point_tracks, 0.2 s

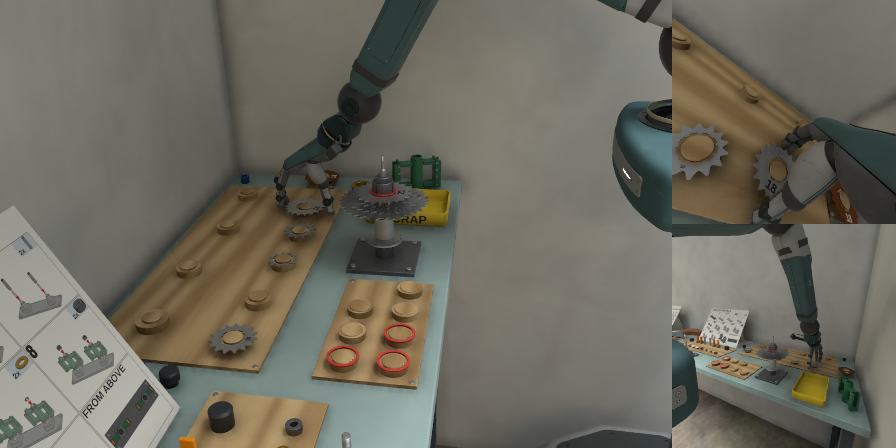R -58 -38 1259, 4 90 44, -88 -17 44, 88, tips 15 -5 125, 24 98 126, 7 98 125. Base. Camera 533, -5 -90 -44
0: (300.7, 143.9, 1.206)
1: (329.6, 208.0, 1.236)
2: (281.0, 199.0, 1.283)
3: (0.015, -0.005, 0.125)
4: (0.024, 0.098, 0.126)
5: (0.007, 0.098, 0.125)
base: (0.000, 0.000, 0.000)

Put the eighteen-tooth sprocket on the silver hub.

0: (300.6, 143.9, 1.206)
1: (325.3, 207.2, 1.240)
2: (285.0, 199.7, 1.279)
3: (0.015, 0.006, 0.125)
4: (0.024, 0.088, 0.126)
5: (0.007, 0.092, 0.125)
